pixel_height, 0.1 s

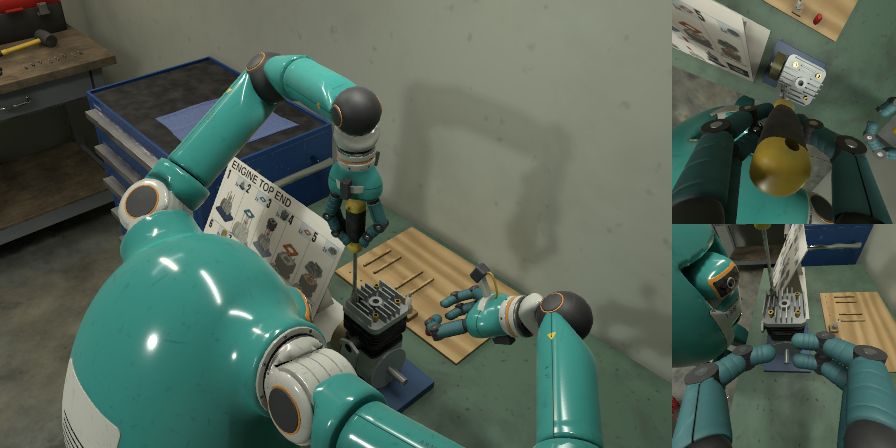R 172 730 728, -59 56 58, 71 1 70, 16, tips 0 -17 129, 12 16 130, -12 16 131. L 35 645 829, 1 100 1, 88 -1 -47, 15, tips 0 17 145, 12 -19 147, -12 -10 144. Base. Camera 1017, 0 60 80, 100 0 0

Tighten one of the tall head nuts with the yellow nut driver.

R438313287500500500501t500499500i500500500m500500500 L354235372501556501485t500489496i500514495m500501500
